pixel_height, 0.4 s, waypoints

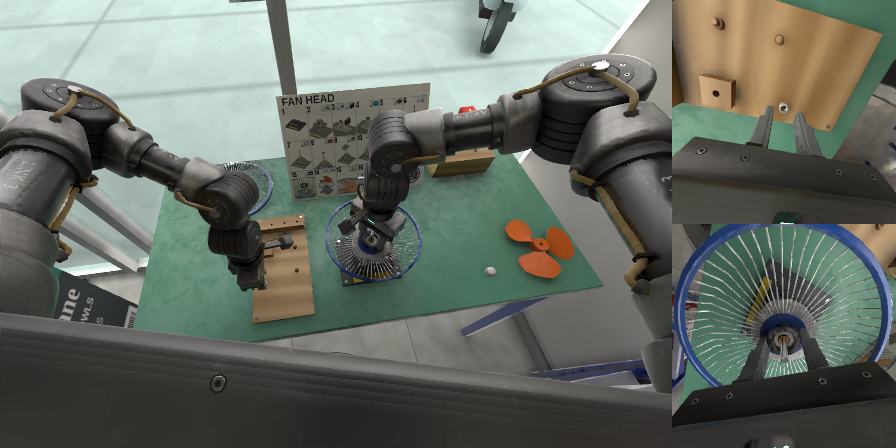R 87 581 323, 0 100 0, -77 0 64, 43. L -184 648 246, 0 100 0, 15 0 -99, 29. Camera 696, 0 85 53, 100 0 0

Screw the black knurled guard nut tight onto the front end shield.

R371238115499613500490 L260278048
